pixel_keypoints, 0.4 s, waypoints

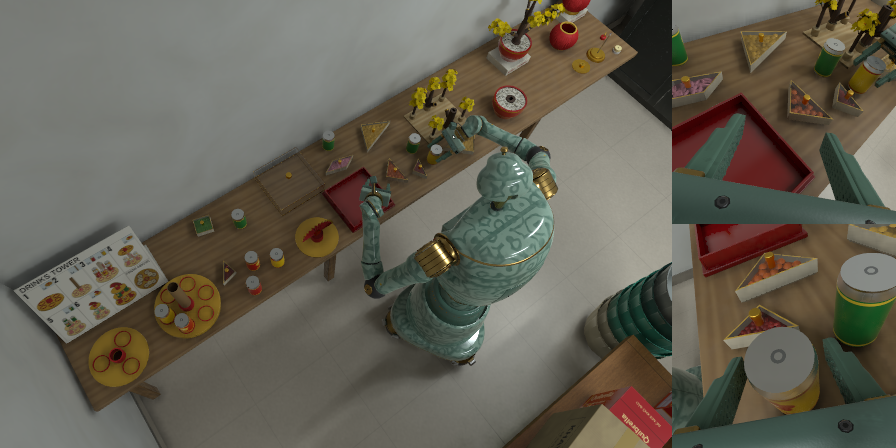R 431 -311 2228, -78 52 36, -39 -84 37, 70. L 166 -155 2008, 18 -50 85, 97 23 -7, 70. Base. Camera 1942, 4 -42 -91

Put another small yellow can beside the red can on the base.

R620369500600402502593384498 L537461500 B500500500
